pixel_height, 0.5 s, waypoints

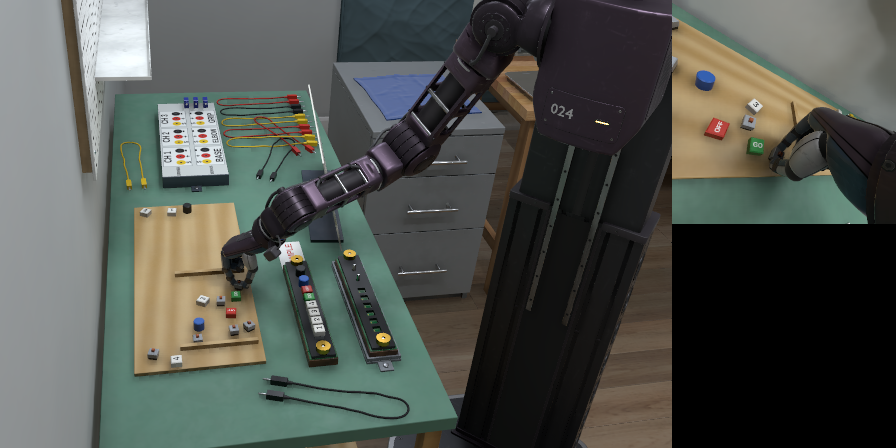R -119 872 1132, 0 100 0, -95 0 30, 4, tips 12 26 104, 13 49 105, 6 36 60, -8 34 54, -18 33 48. Base. Camera 896, 4 54 84, 100 -7 0

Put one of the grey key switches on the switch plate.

R256264077500490500496t501513496i502488496m500500495r500500497l500500497 B500500500
